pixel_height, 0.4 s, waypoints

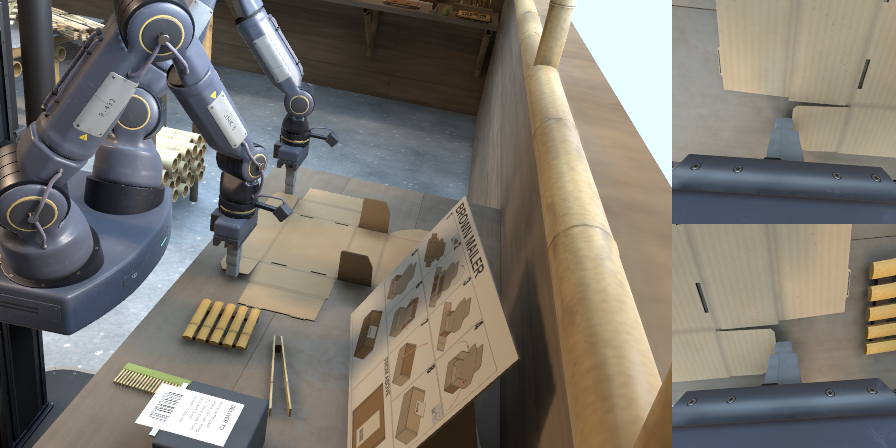R -105 669 1079, -1 100 -1, -21 -1 -98, 0. L -22 668 1465, 0 100 1, -21 1 -98, 0. Base. Camera 691, 6 45 89, 99 -13 0

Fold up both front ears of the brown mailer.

R233256046502500499500 L289180046499500500501 B500500500
